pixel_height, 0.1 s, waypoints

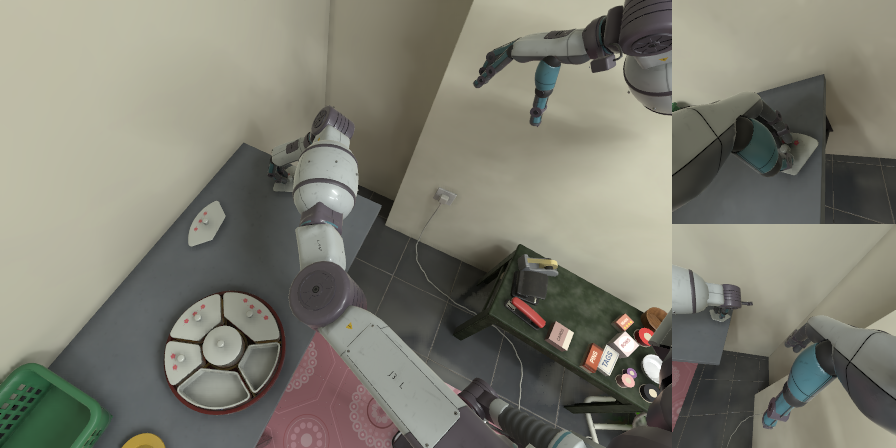R 396 490 588, 0 100 0, -64 0 77, 119, tips 21 -14 152, 30 130 154, 6 130 155. L -80 865 642, 0 100 0, 100 0 7, 17, tips 21 -38 153, 34 -75 154, 9 -76 154. Base. Camera 898, 6 87 48, 100 -7 0

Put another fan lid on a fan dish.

R508097408500500500500t500500500 L289175031500500500490t500495500i500506500m500508500 B500500500
